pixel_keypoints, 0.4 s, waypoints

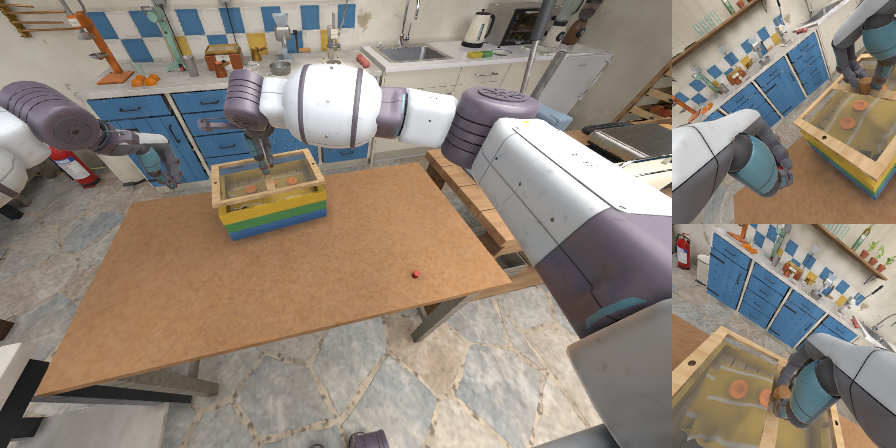R -217 -182 683, 1 64 77, -21 -75 63, 16, tips 21 36 153, 30 75 154, 6 70 155. L -449 -122 615, 0 65 76, 3 76 -65, 3, tips 21 -45 153, 29 -63 153, 5 -73 155. Base. Head -12 50. Camera 600, 0 -64 -77

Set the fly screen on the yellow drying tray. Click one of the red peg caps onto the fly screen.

R416357512429416517428410503t504522494i499483493m501497498 L308372500336436504338430496t494486495i500501500m501513494 B500500500
